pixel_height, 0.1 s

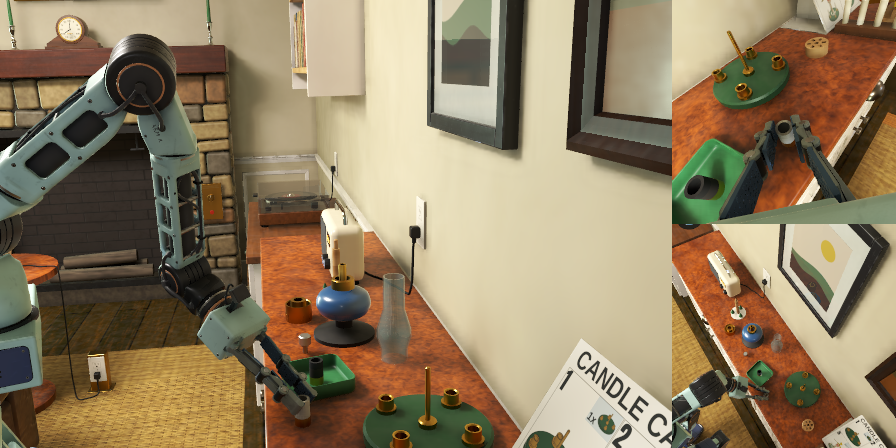R -74 495 897, 68 59 -44, -53 -1 -85, 23. Camera 542, -1 24 97, 100 3 0

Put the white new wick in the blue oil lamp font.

R296390054500500500489
